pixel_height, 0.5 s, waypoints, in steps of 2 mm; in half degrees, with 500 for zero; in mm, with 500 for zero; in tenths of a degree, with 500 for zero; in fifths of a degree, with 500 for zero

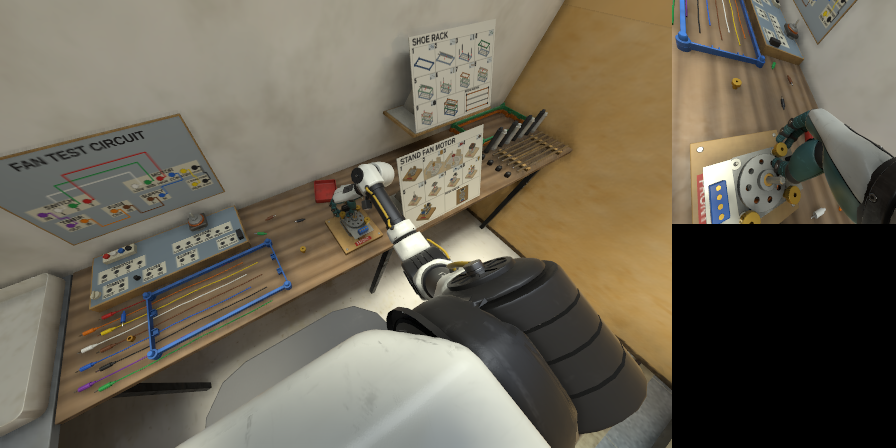R 27 662 513, 2 100 -1, -97 2 23, 23, tips 15 29 124, 24 67 126, 6 66 125, -10 40 60, -21 40 55. Base. Head -29 55. Camera 1553, 0 82 57, 100 0 0

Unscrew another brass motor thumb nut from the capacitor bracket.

R342212446501582501501t500500500i500499499m501500500r500500504l500499504 B500500500
